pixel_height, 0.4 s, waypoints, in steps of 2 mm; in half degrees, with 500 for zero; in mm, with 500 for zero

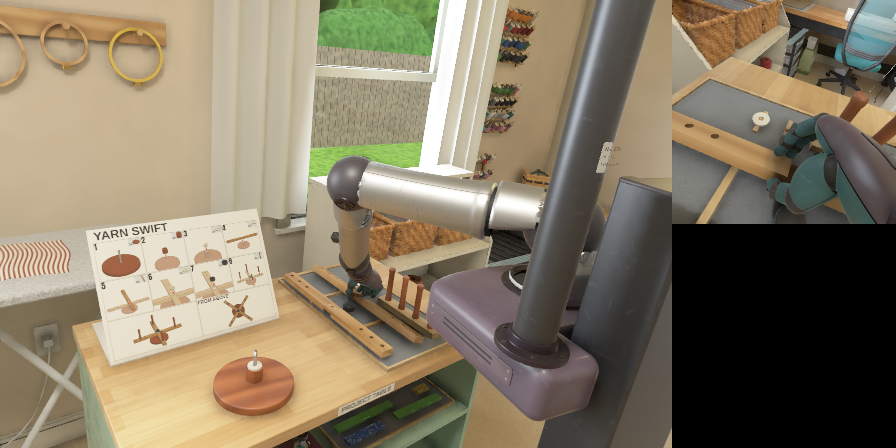R 119 661 1229, -25 90 34, 79 -1 61, 28, tips 16 26 124, 24 68 125, 6 71 126, -10 42 57, -22 42 51. Camera 1479, 3 35 94, 100 -9 0

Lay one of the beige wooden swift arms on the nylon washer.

R353294407499499500512t500492500i500508500m500508500r501499501l501500500
